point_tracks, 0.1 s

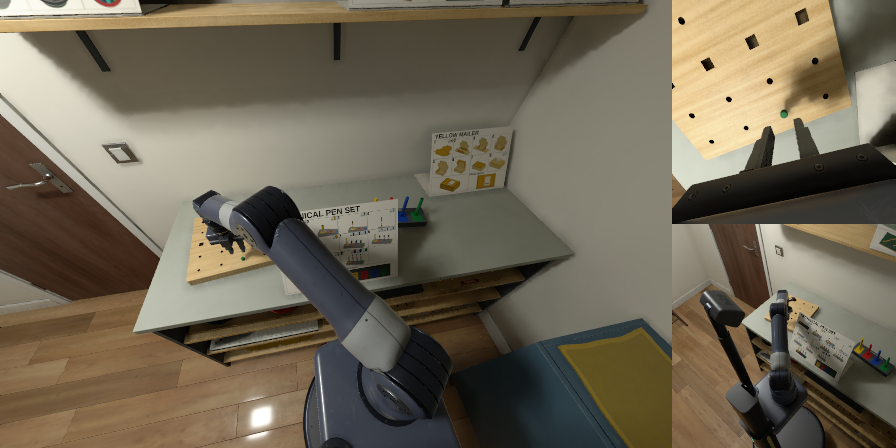R -357 92 809, 1 65 76, 98 -15 12, 30. Base. Head -9 49. Camera 1598, 0 -65 -76
0: (223.3, 227.3, 0.718)
1: (228.9, 249.6, 0.806)
2: (243.3, 247.3, 0.812)
base: (0.000, 0.000, 0.000)
head: (-0.164, 0.861)

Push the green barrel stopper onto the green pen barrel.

0: (226.6, 232.2, 0.738)
1: (231.4, 253.3, 0.826)
2: (245.5, 251.1, 0.832)
